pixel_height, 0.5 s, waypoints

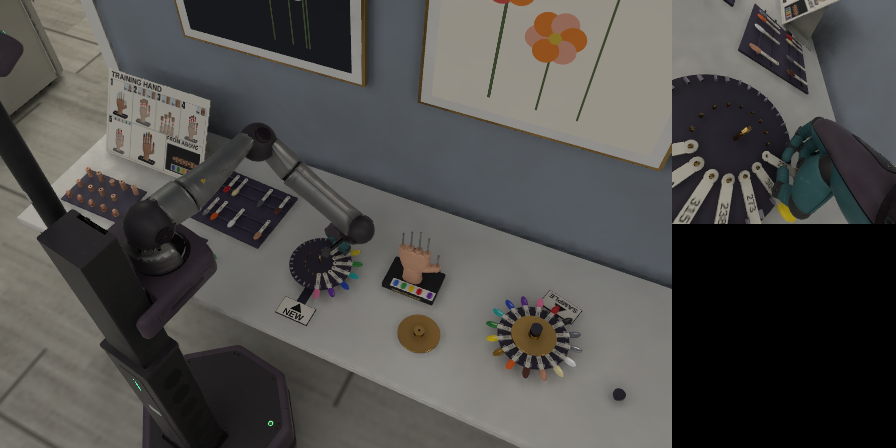R -50 1456 1089, 9 99 7, -61 0 80, 1, tips 17 35 106, 19 56 108, 7 45 63, -10 43 56, -22 41 51. Base. Camera 1501, -3 78 63, 100 4 0

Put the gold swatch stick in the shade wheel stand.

R338249038495500505499t501505498i501495497m500500500r500500500l500500500
